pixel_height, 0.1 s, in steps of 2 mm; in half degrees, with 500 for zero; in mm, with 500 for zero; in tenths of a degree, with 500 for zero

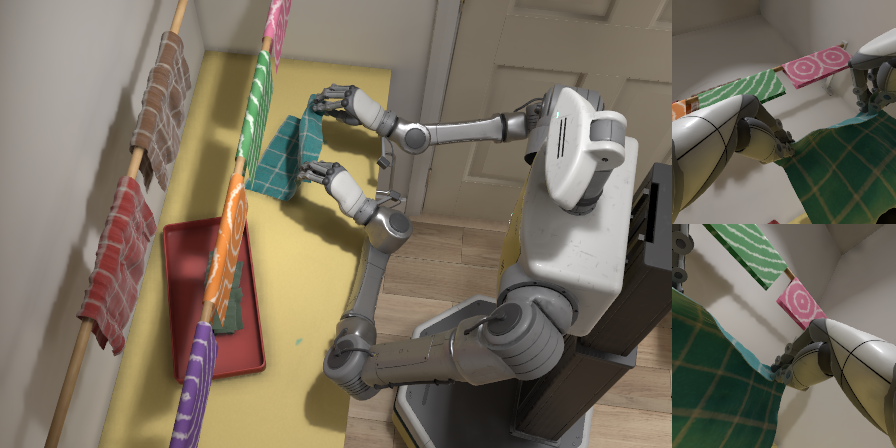R -38 1521 1129, -88 33 34, -31 -94 12, 0, tips 17 44 135, 27 52 135, 8 55 136, -11 51 132. L -62 1519 951, -80 33 50, 28 95 -17, 0, tips 17 -44 135, 26 -54 136, 9 -53 137, -11 -52 131. Base. Camera 2441, 0 88 47, 100 0 0

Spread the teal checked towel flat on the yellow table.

R323109452498501495500t503530486i493484492m498489494 L312173454497501496500t504469485i495518491m497511494r500500500 B500500500
